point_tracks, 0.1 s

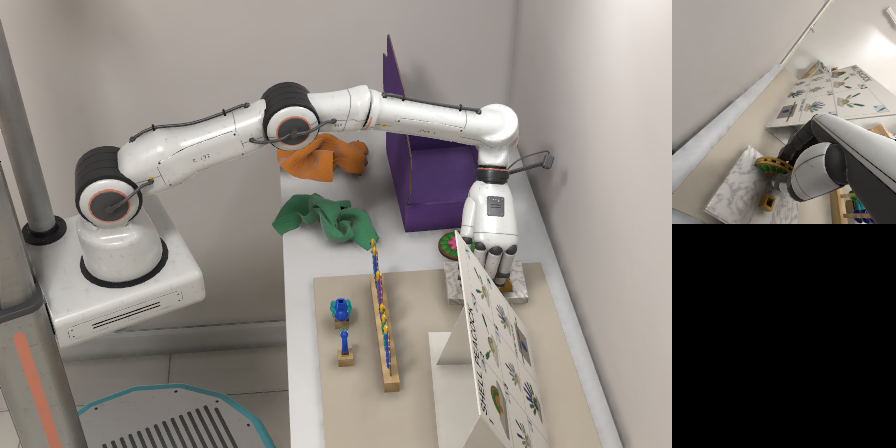R 309 103 2009, -7 76 64, -1 64 -77, 12, tips 21 52 178, 30 85 180, 3 86 181, -18 96 173, -39 106 155. Base. Camera 1440, -3 -77 -64
0: (500.6, 228.7, 1.932)
1: (488.9, 268.9, 2.021)
2: (490.6, 279.9, 1.996)
3: (0.021, 0.052, 0.178)
4: (0.030, 0.085, 0.180)
5: (0.003, 0.086, 0.181)
6: (-0.018, 0.096, 0.173)
7: (-0.039, 0.106, 0.155)
base: (0.000, 0.000, 0.000)

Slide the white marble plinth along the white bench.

0: (500.7, 229.7, 1.932)
1: (489.4, 271.9, 2.016)
2: (490.4, 278.7, 2.001)
3: (0.028, 0.078, 0.169)
4: (0.029, 0.072, 0.176)
5: (0.005, 0.072, 0.176)
